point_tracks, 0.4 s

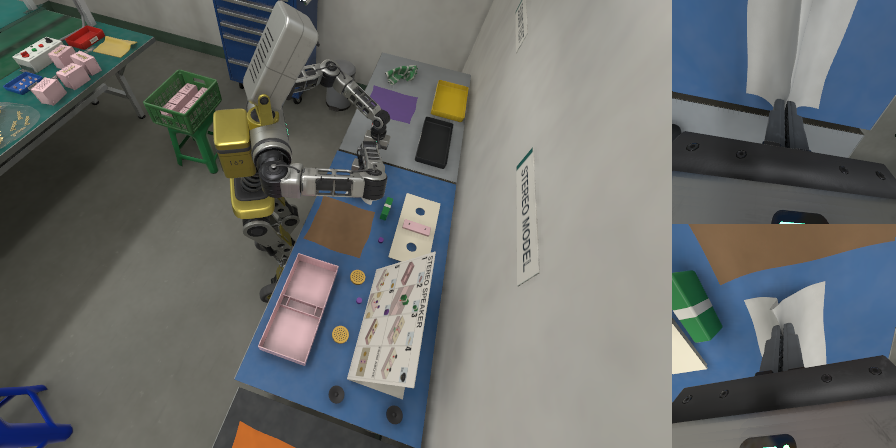R 118 -178 1383, -5 54 84, -94 -30 14, 2. L 180 -327 1483, -5 54 84, -94 -30 14, 2. Base. Camera 1932, 8 -53 -84
0: (365.1, 164.1, 1.282)
1: (363.9, 183.6, 1.382)
2: (359.2, 182.2, 1.385)
10: (376.7, 134.8, 1.382)
11: (370.4, 153.8, 1.485)
12: (374.9, 155.1, 1.482)
base: (0.000, 0.000, 0.000)

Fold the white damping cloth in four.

0: (368.8, 160.5, 1.260)
1: (368.7, 181.0, 1.358)
2: (364.3, 179.9, 1.362)
10: (380.3, 131.1, 1.361)
11: (375.4, 151.3, 1.462)
12: (379.5, 152.2, 1.458)
